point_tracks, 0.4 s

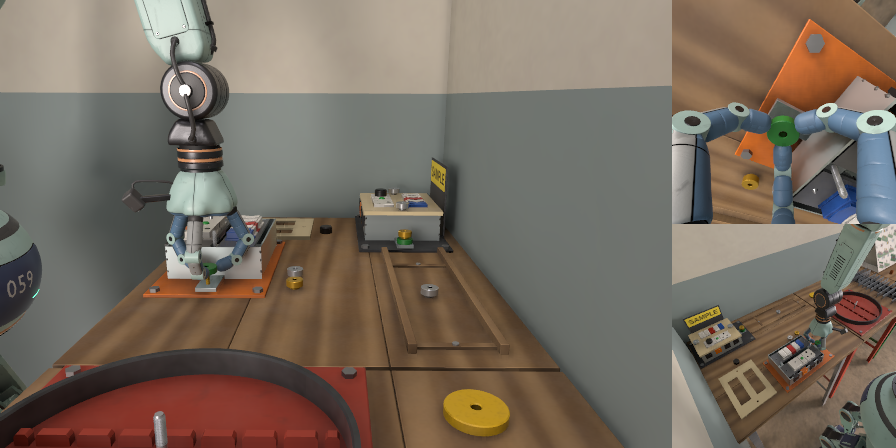R -184 70 723, -1 97 25, 1 -25 97, 25, tips 0 -21 132, 18 9 131, -18 9 131. Base. Camera 271, 0 -97 -24
0: (201.3, 189.2, 0.694)
1: (202.0, 277.7, 0.702)
2: (210.2, 266.9, 0.745)
3: (0.000, -0.021, 0.132)
4: (0.018, 0.009, 0.131)
5: (-0.018, 0.009, 0.131)
base: (0.000, 0.000, 0.000)

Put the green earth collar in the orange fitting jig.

0: (201.9, 199.4, 0.698)
1: (204.0, 285.3, 0.713)
2: (209.4, 277.8, 0.742)
3: (0.000, -0.020, 0.131)
4: (0.016, 0.008, 0.130)
5: (-0.016, 0.008, 0.130)
